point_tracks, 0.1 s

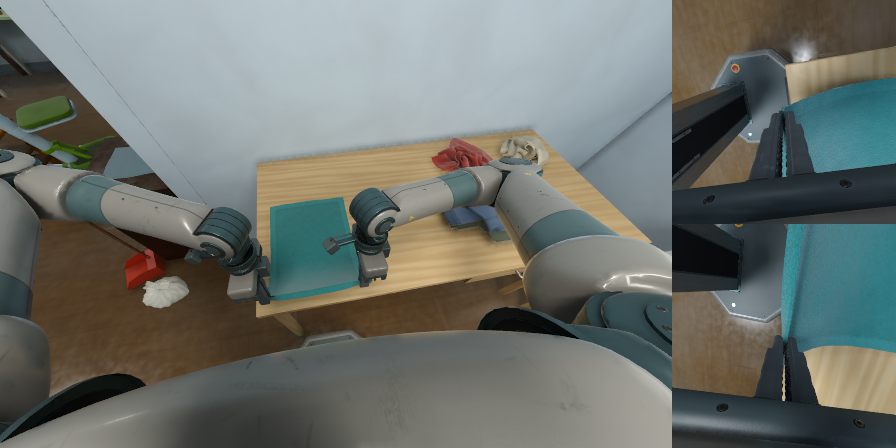R 74 151 598, 2 67 75, -16 -73 66, 4. L -183 189 574, 3 67 74, -16 -73 67, 6. Base. Head -9 57. Camera 1523, 0 -54 -84
0: (366.3, 254.5, 0.508)
1: (363.8, 283.9, 0.590)
2: (361.6, 275.7, 0.606)
10: (249.0, 272.9, 0.485)
11: (264.0, 292.0, 0.583)
12: (263.5, 301.5, 0.566)
base: (0.000, 0.000, 0.000)
head: (-0.151, 1.001)

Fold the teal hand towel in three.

0: (364.2, 246.6, 0.523)
1: (362.4, 277.3, 0.602)
2: (360.5, 270.5, 0.617)
10: (250.3, 264.6, 0.499)
11: (264.6, 285.8, 0.595)
12: (264.1, 295.2, 0.576)
